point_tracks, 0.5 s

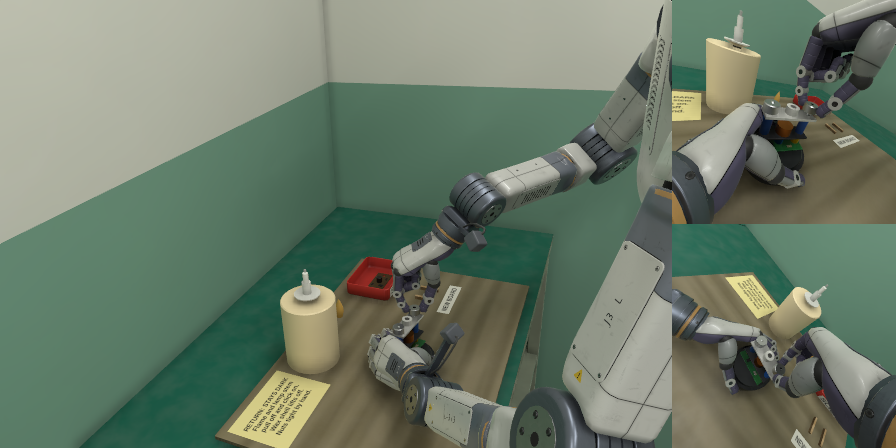R 141 146 1027, 5 91 41, -100 3 6, 7, tips 15 32 124, 15 62 125, 6 45 62, -10 42 56, -22 41 51. L 140 227 1047, 41 9 91, 84 36 -42, 86, tips 15 5 124, 21 -95 125, 5 -98 125, -13 -103 121, -28 -107 100. Base. Camera 696, -6 -90 -43
0: (413.8, 244.8, 0.977)
1: (420.8, 304.4, 1.026)
2: (405.8, 304.6, 1.028)
3: (0.015, 0.032, 0.124)
4: (0.015, 0.062, 0.125)
5: (0.006, 0.045, 0.062)
6: (-0.010, 0.042, 0.056)
7: (-0.022, 0.041, 0.051)
10: (390.3, 354.5, 0.938)
11: (437.8, 360.3, 1.025)
12: (386.2, 334.3, 1.069)
13: (0.015, 0.005, 0.124)
14: (0.021, -0.095, 0.125)
15: (0.005, -0.098, 0.125)
16: (-0.013, -0.103, 0.121)
17: (-0.028, -0.107, 0.100)
base: (0.000, 0.000, 0.000)

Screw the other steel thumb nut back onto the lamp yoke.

0: (414.4, 247.2, 0.976)
1: (417.2, 308.8, 1.020)
2: (409.4, 304.0, 1.035)
3: (0.016, 0.047, 0.120)
4: (0.017, 0.048, 0.121)
6: (-0.010, 0.042, 0.057)
7: (-0.021, 0.041, 0.051)
10: (390.2, 354.7, 0.939)
11: (437.0, 360.0, 1.026)
12: (387.0, 335.0, 1.069)
13: (0.015, 0.002, 0.124)
15: (0.004, -0.097, 0.125)
16: (-0.013, -0.102, 0.121)
17: (-0.028, -0.106, 0.100)
